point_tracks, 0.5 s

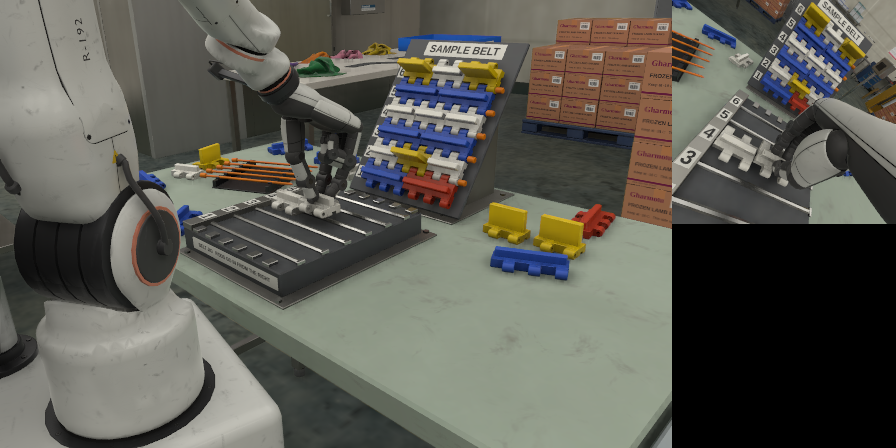R -28 -59 976, 4 93 37, 77 -27 58, 6, tips 21 52 177, 35 78 178, 9 80 178, -14 60 80, -31 59 72. Base. Camera 402, -3 -93 -37
0: (314.6, 117.9, 0.931)
1: (312.5, 189.9, 0.969)
2: (324.4, 186.4, 0.984)
3: (0.021, 0.052, 0.177)
4: (0.035, 0.078, 0.178)
5: (0.009, 0.080, 0.178)
6: (-0.014, 0.060, 0.080)
7: (-0.031, 0.059, 0.072)
base: (0.000, 0.000, 0.000)

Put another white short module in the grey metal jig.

0: (313.9, 125.1, 0.937)
1: (313.3, 196.1, 0.976)
2: (322.4, 193.2, 0.988)
3: (0.025, 0.072, 0.170)
4: (0.032, 0.067, 0.174)
5: (0.008, 0.073, 0.174)
6: (-0.014, 0.060, 0.079)
